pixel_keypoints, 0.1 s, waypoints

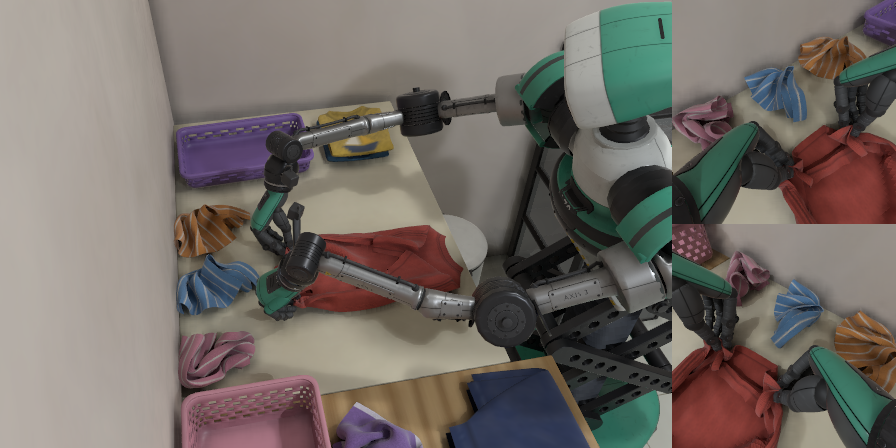R -104 55 1357, 44 77 45, -87 50 0, 0, tips 14 38 126, 20 52 126, 3 51 127, -13 47 122, -28 49 109. L -87 140 1262, 32 38 87, 94 -24 -24, 0, tips 14 -39 125, 20 -51 126, 4 -51 126, -12 -47 122, -27 -49 109. Base. Camera 1772, 0 -72 -69

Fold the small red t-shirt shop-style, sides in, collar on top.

R419462512452523512442533512t502524491i499487495m501492496r500501500l500501500 L429588492460614491448619492t505468485i499517492m501509495l500500500 B500500500
